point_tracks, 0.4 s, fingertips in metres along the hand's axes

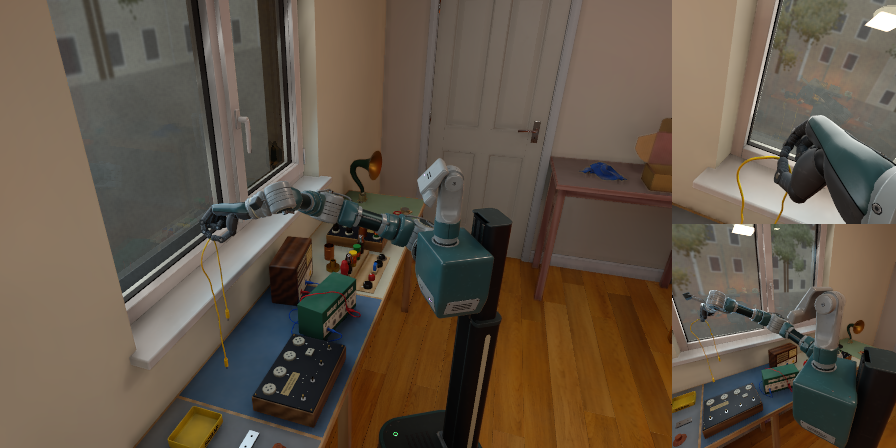R -336 41 1230, -52 84 15, -84 -53 11, 0, tips 18 37 107, 20 50 109, 7 45 63, -10 43 56, -22 42 50. Base. Camera 1084, -1 -90 -45
0: (230.3, 199.9, 1.212)
1: (211.5, 240.3, 1.228)
2: (205.4, 236.3, 1.231)
3 thumb: (0.018, 0.037, 0.107)
4 index: (0.020, 0.050, 0.109)
5 middle: (0.007, 0.045, 0.063)
6 ring: (-0.010, 0.043, 0.056)
7 little: (-0.022, 0.042, 0.050)
base: (0.000, 0.000, 0.000)

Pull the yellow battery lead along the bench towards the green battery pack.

0: (230.1, 201.1, 1.213)
1: (211.4, 241.6, 1.229)
2: (205.2, 237.5, 1.231)
3 thumb: (0.019, 0.048, 0.101)
4 index: (0.021, 0.040, 0.102)
5 middle: (0.007, 0.045, 0.062)
6 ring: (-0.011, 0.043, 0.056)
7 little: (-0.022, 0.043, 0.050)
